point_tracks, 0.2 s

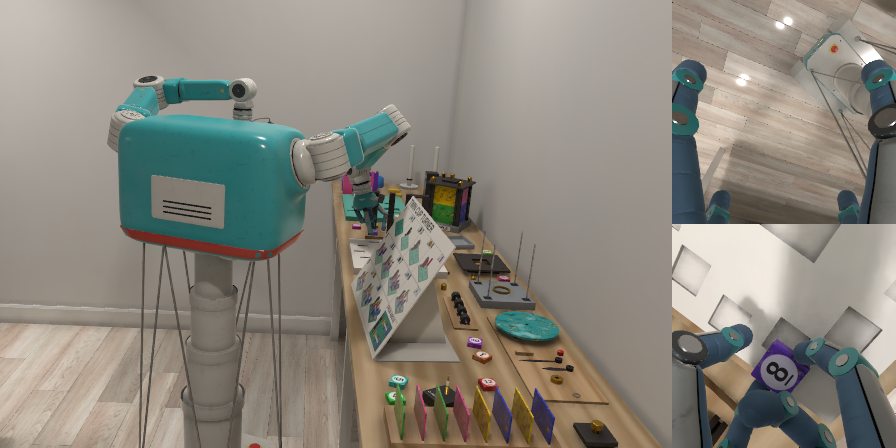R 116 18 2043, 23 95 21, -96 18 21, 7, tips 0 -38 123, 19 0 125, 0 -18 79, -24 0 126. L -290 -197 1936, -6 96 29, 93 16 -33, 126, tips 0 73 123, 73 0 123, 0 -73 123, -73 0 123. Base. Camera 665, 6 -96 -29
0: (362.7, 193.1, 2.018)
1: (374.6, 227.8, 2.040)
2: (366.6, 229.2, 2.046)
3: (0.000, -0.038, 0.123)
4: (0.019, 0.000, 0.125)
5: (0.000, -0.018, 0.079)
6: (-0.024, 0.000, 0.126)
10: (241.6, 120.3, 1.901)
11: (262.1, 162.3, 1.912)
12: (220.3, 156.4, 1.960)
13: (0.000, 0.073, 0.123)
14: (0.073, 0.000, 0.123)
15: (0.000, -0.073, 0.123)
16: (-0.073, 0.000, 0.123)
base: (0.000, 0.000, 0.000)

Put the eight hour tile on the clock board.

0: (364.8, 199.8, 2.018)
1: (376.7, 234.5, 2.040)
2: (368.7, 235.9, 2.046)
4: (0.014, 0.000, 0.124)
6: (-0.019, 0.000, 0.125)
10: (241.8, 120.3, 1.901)
11: (262.2, 162.3, 1.912)
12: (220.5, 156.4, 1.960)
base: (0.000, 0.000, 0.001)
